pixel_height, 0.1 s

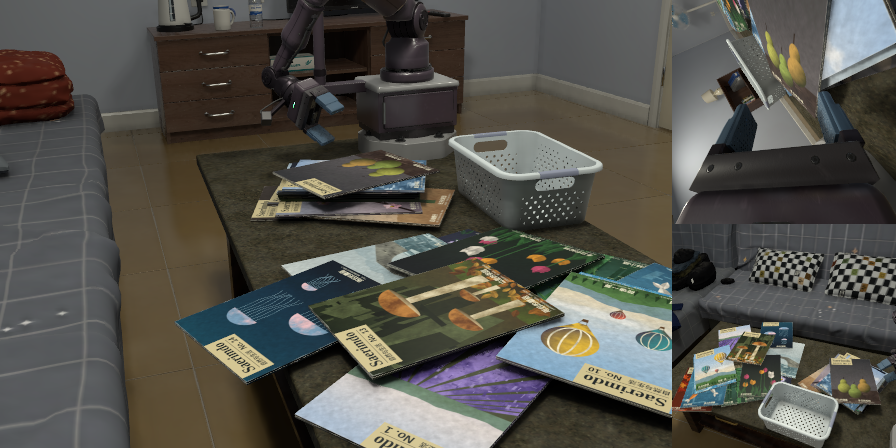R -26 377 1610, 66 48 -58, -27 87 41, 76. Camera 503, -1 35 94, 100 3 0

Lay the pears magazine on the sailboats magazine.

R328108159500500500518
